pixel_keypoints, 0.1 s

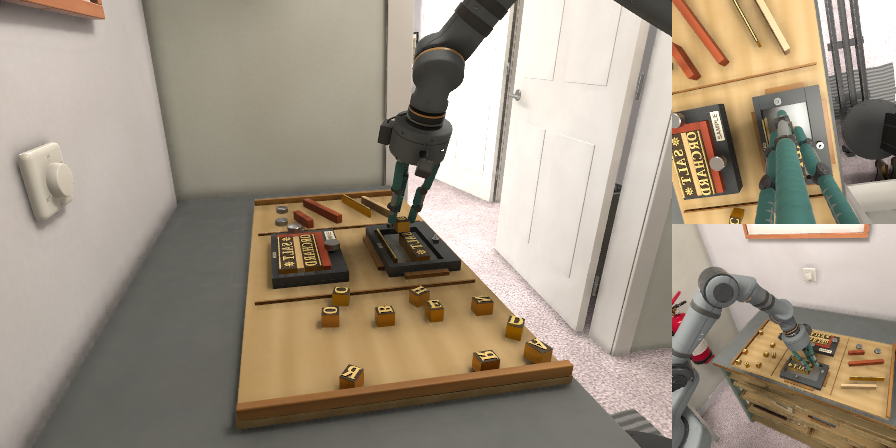R 130 -22 857, -10 77 63, 76 -35 55, 31. Base. Camera 1182, -3 -93 -37

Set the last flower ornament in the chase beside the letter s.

R578404516559484519574474513 B500500500
